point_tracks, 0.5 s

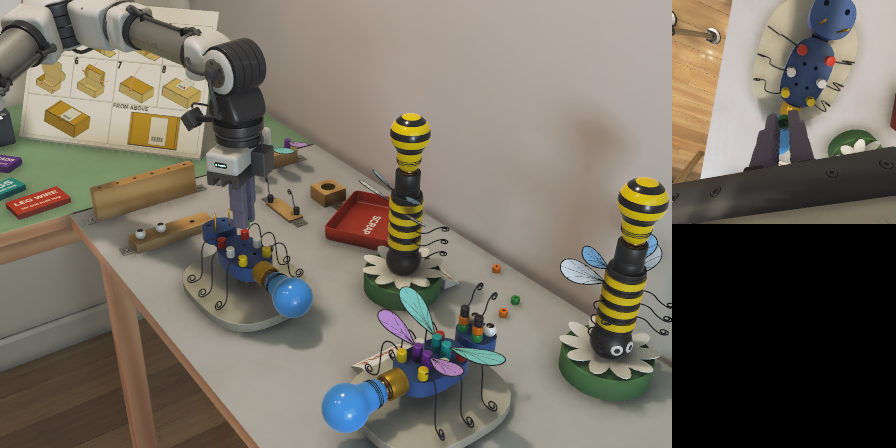R -133 -11 1135, 0 87 50, 35 -47 81, 12. Base. Camera 1493, 0 -86 -51
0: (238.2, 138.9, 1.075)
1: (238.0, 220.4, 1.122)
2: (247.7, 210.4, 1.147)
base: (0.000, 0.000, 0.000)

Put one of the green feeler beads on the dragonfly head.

0: (207.0, 125.5, 1.156)
1: (213.8, 200.6, 1.207)
2: (212.5, 194.6, 1.224)
